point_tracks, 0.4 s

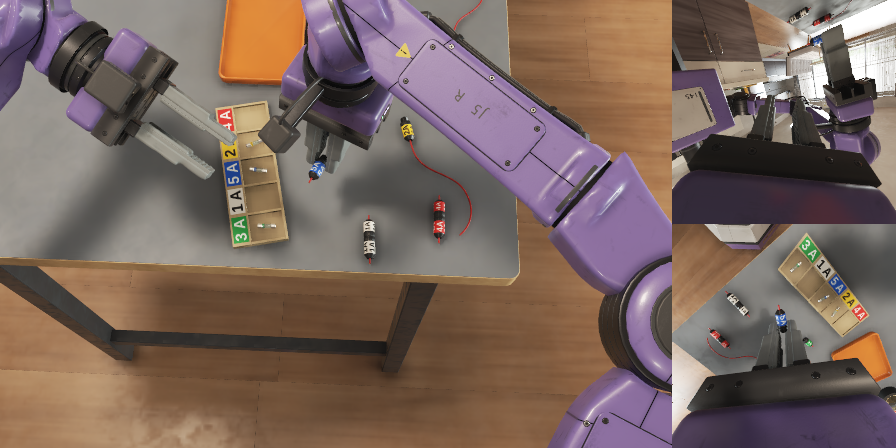R -10 -75 766, -11 45 89, -89 -44 12, 11. L -115 -68 676, 81 58 9, 58 -81 -10, 27. Camera 769, 0 -36 -93
0: (338.4, 80.3, 0.660)
1: (338.7, 158.2, 0.765)
2: (312.1, 145.2, 0.768)
10: (101.0, 72.5, 0.665)
11: (224.5, 129.2, 0.674)
12: (195.9, 170.4, 0.679)

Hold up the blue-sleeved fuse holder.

0: (357.5, 83.4, 0.626)
1: (310.6, 184.7, 0.702)
2: (305.9, 168.9, 0.714)
10: (101.3, 72.4, 0.666)
11: (224.8, 129.1, 0.674)
12: (196.2, 170.2, 0.679)
